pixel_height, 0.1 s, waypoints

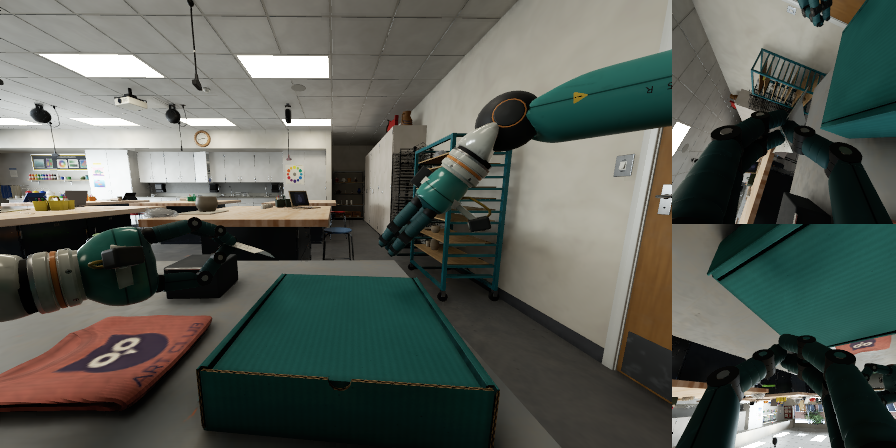R 96 90 384, -55 77 31, -50 -1 -87, 0, tips 0 -6 145, 12 3 146, -12 3 146. L -172 81 337, 67 -4 74, 25 95 -17, 0, tips 0 5 144, 12 -4 146, -12 -6 145. Base. Head -3 8. Camera 241, 0 14 99, 100 0 0

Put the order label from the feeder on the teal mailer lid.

R390243151t500501500i500499499m500499499 L236247159505499502501t500491495i500507497m500507496 B500501500 E500503
